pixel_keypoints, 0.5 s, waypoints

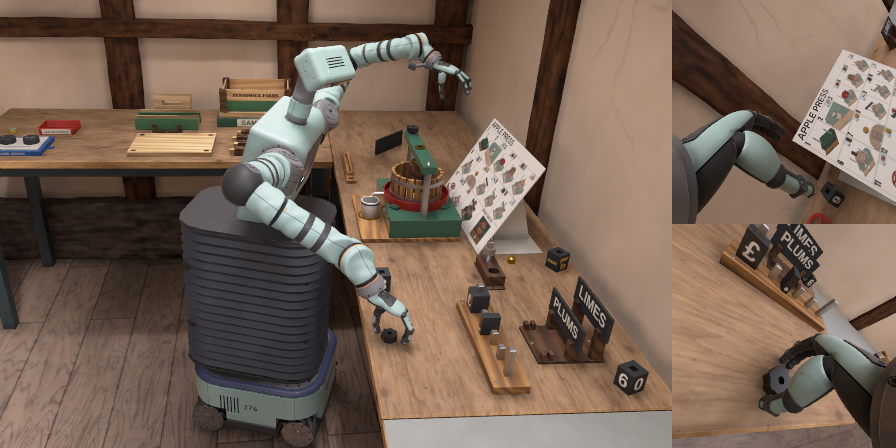R 125 248 1444, -3 89 46, 90 23 -37, 51, tips 13 7 104, 18 71 105, 3 72 105. L 386 -422 2062, 28 91 30, -85 8 52, 71, tips 13 3 105, 18 -81 105, 3 -81 105. Base. Camera 1689, 3 -88 -47

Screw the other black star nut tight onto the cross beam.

R558595500542656498564666502t500508500i500490500m500491500 L609250500603309501631301499t501500500i500500500m500500500 B500500500
